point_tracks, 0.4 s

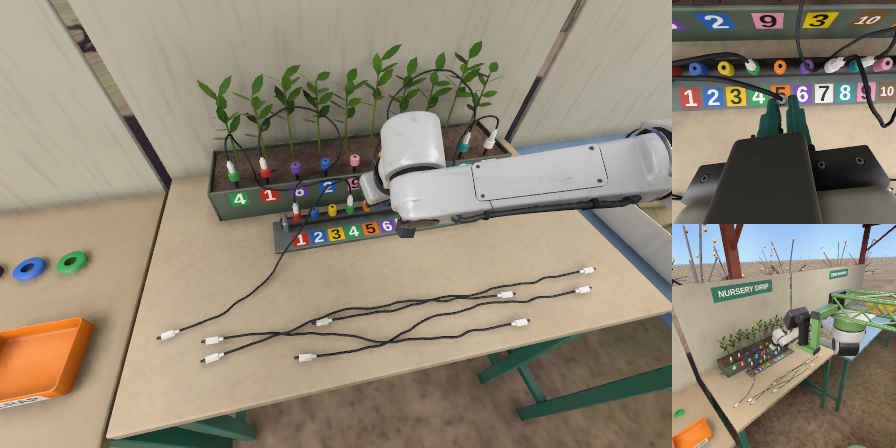R 87 -48 581, -4 22 98, 94 -33 11, 11. Base. Head -12 50. Camera 537, 0 -64 -77
0: (391.5, 177.8, 0.464)
1: (370.5, 202.0, 0.579)
2: (384.5, 197.2, 0.582)
base: (0.000, 0.000, 0.000)
head: (-0.209, 0.872)

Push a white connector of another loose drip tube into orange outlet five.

0: (385.8, 182.6, 0.508)
1: (366.3, 197.0, 0.625)
2: (375.0, 195.5, 0.628)
